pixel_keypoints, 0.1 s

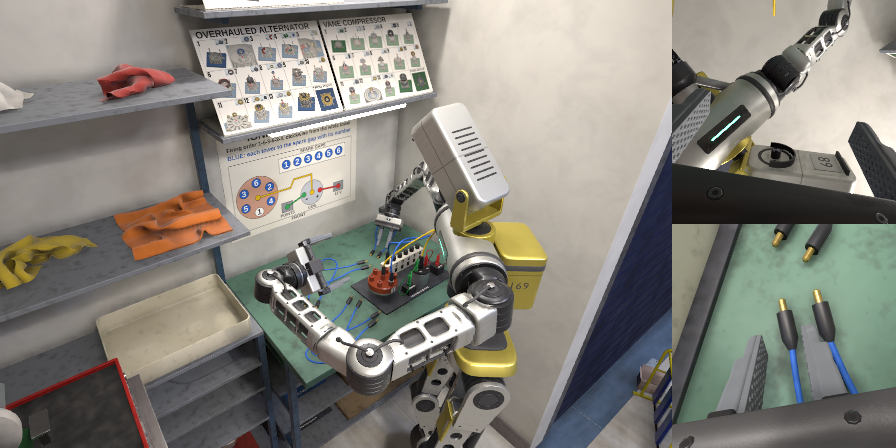R 199 87 1783, -29 95 -9, -89 -23 39, 28. L -1 88 1075, 72 -25 65, -39 -92 9, 110. Base. Camera 1043, -1 -86 -52

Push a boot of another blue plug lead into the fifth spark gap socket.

R551497500549540500538536499 L462572500 B500500500
